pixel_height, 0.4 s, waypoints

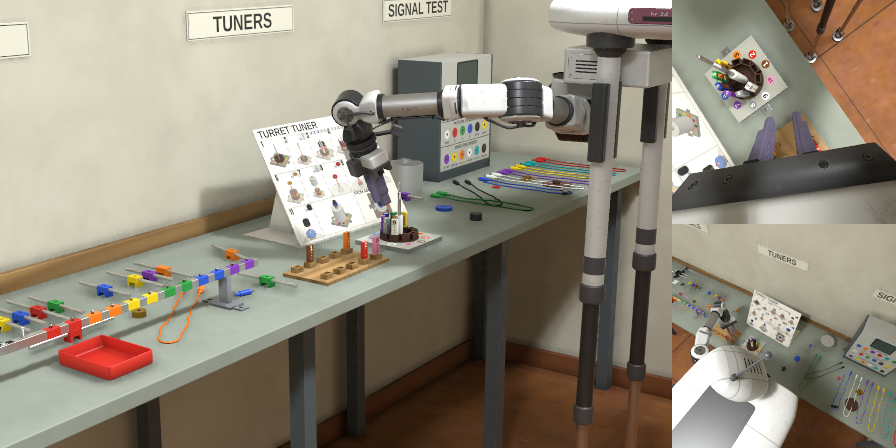R 96 521 2303, 32 93 19, 50 0 -87, 24. Base. Camera 659, 0 24 97, 100 1 0

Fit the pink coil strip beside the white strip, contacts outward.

R375220096500453500500 B500499500
